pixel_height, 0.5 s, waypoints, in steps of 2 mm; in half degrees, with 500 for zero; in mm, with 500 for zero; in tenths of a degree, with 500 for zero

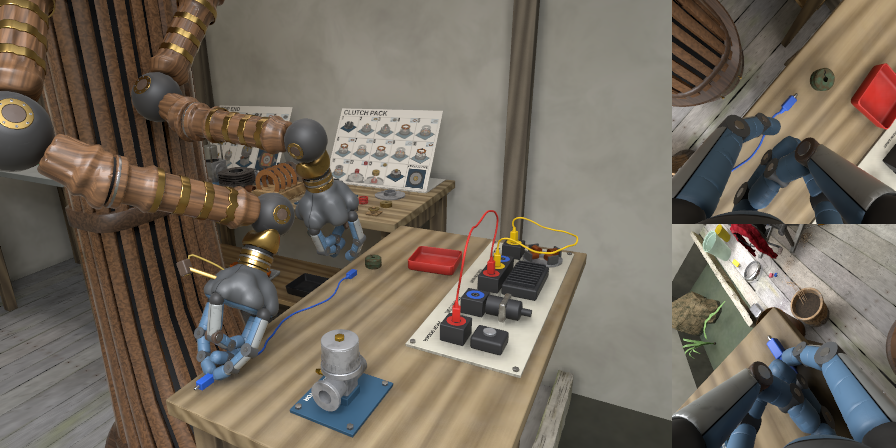R -229 508 726, -35 77 -54, 42 64 65, 0, tips 0 32 116, 10 0 174, 1 -8 151, -10 0 175. L -12 440 1046, 19 94 29, 52 -35 78, 0, tips 0 -32 117, 20 0 179, 0 9 151, -20 0 179. Base. Camera 1323, -2 34 94, 100 5 0

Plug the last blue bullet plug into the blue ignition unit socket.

R214357418519500486500t500502505i480500485m500489490r519500486 L343264422516500489500t500498505i500500500m500513487r500500500 B500500500
